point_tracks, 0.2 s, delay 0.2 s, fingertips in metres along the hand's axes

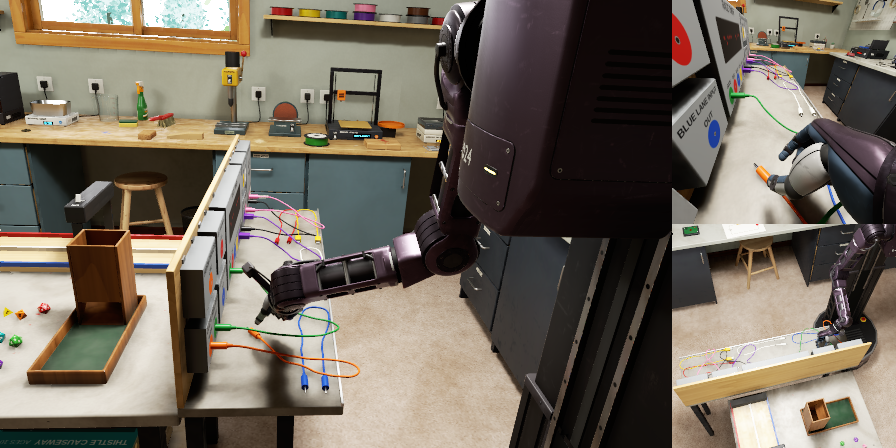R -145 185 987, -58 66 48, 41 -27 87, 11, tips 12 23 104, 13 56 105, 5 37 62, -9 34 55, -18 32 50. Base. Camera 611, 6 -93 -38
0: (295.2, 279.0, 0.930)
1: (258.7, 318.4, 0.974)
2: (267.1, 311.6, 1.001)
3 thumb: (0.012, 0.023, 0.104)
4 index: (0.013, 0.056, 0.105)
5 middle: (0.005, 0.037, 0.062)
6 ring: (-0.009, 0.034, 0.055)
7 little: (-0.018, 0.032, 0.050)
base: (0.000, 0.000, 0.000)

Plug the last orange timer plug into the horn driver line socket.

0: (289.6, 292.2, 0.930)
1: (255.7, 328.4, 0.984)
2: (265.3, 321.0, 1.010)
